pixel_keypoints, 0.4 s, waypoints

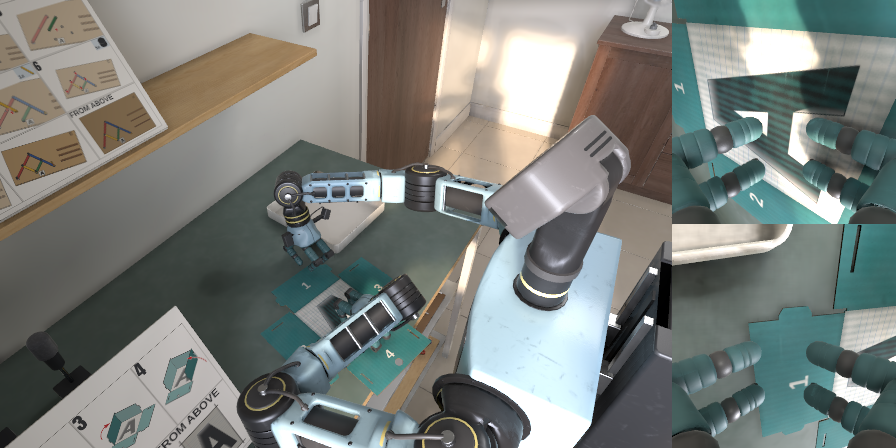R -58 106 1128, 22 84 49, 66 25 -71, 29, tips 19 -23 110, 19 23 109, -19 23 109, -19 -23 109. L 40 226 1012, -37 41 83, 66 75 -7, 28, tips 19 22 109, 19 -22 109, -19 -22 109, -19 22 109. Base. Camera 1658, -3 -74 -67

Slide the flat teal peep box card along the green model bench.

R462505502470560500480567504t500500500i500499500m500499500r500501500 L547629507531662507515634507t500509505i500500500m500500500r500510504 B500500500
